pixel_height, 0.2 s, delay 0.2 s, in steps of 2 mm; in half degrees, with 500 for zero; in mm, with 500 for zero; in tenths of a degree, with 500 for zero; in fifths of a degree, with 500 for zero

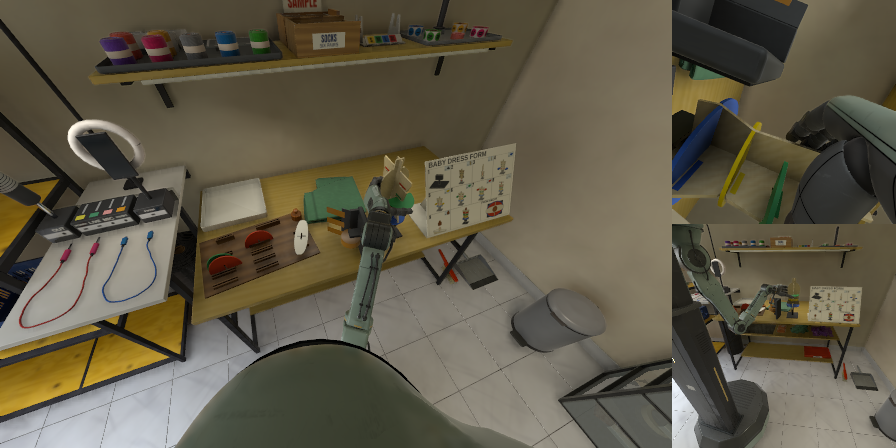R 199 524 598, 75 28 60, -60 -7 79, 115, tips 19 -20 144, 27 129 147, 5 109 150, -16 114 145. Base. Head -11 48. Camera 1543, 0 74 67, 100 0 0

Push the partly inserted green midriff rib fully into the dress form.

R391196510501495501447t502543508i500480505m500490499r500495501 B500500500
